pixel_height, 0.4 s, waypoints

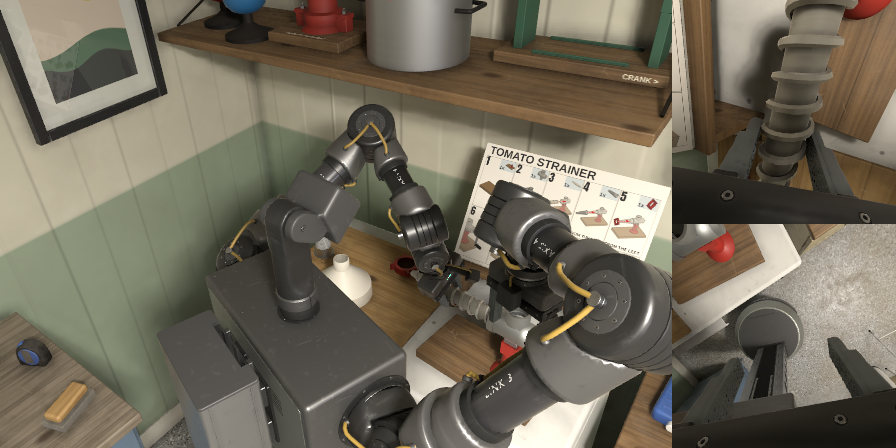R 254 686 667, 0 100 0, 55 0 -84, 85. L 213 906 1010, 32 89 32, -64 45 -62, 44. Base. Camera 1076, -4 56 83, 100 6 0

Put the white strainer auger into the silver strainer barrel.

R516329390 L470304170500500499490 B500500500
